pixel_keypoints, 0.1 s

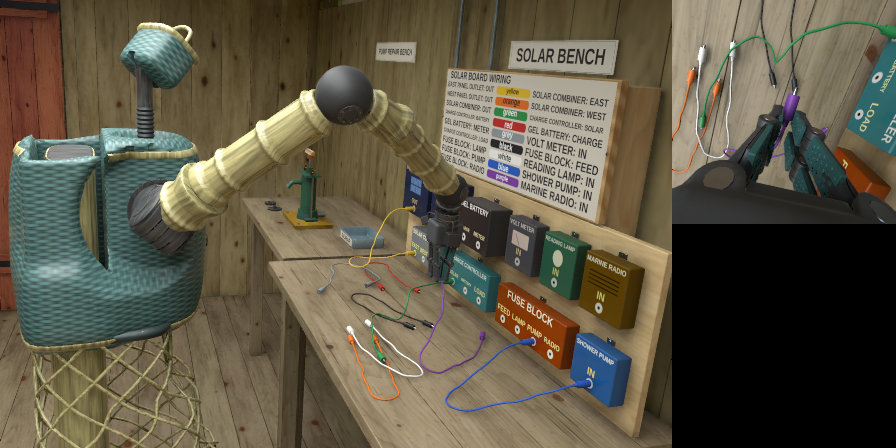R 274 129 1691, -8 93 35, 95 -4 32, 14. Base. Camera 726, 5 -97 -26

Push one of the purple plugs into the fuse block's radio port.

R605489476594554476600553476 B500500500
